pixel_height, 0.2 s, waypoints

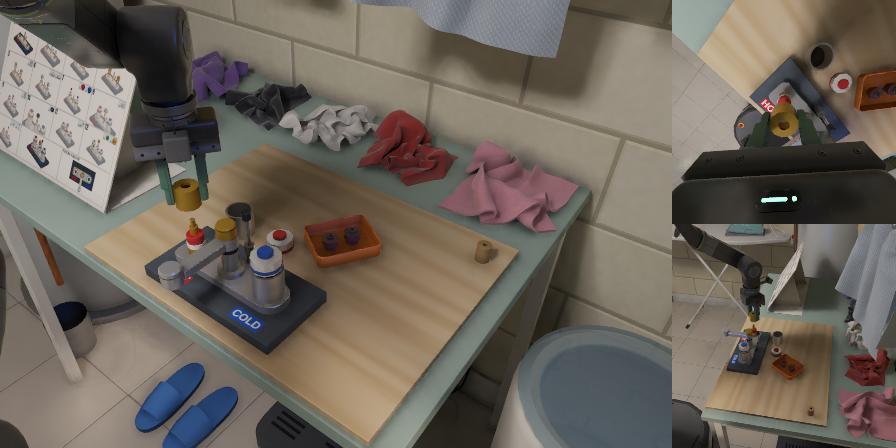R -213 464 670, 0 100 0, 96 0 26, 37. Base. Camera 619, 0 61 79, 100 -1 0

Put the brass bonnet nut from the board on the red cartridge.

R189204135500496500485 B500500500
